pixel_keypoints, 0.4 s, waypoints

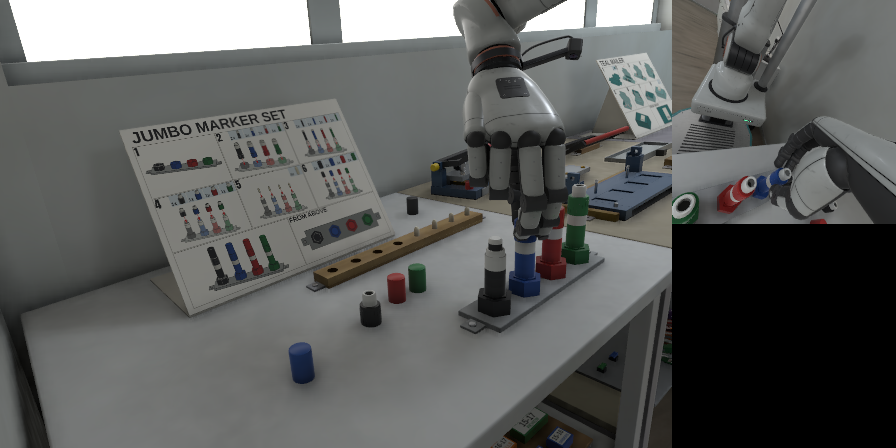R 247 -7 594, 9 94 31, -9 32 -94, 28, tips 22 42 177, 34 91 178, 9 92 178, -14 59 85, -31 57 76. Base. Camera 1167, -10 -94 -32

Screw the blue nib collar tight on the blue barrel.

R690346497672479498702494496t500500500i500500500m500500500r500499508l500499505 B500500500
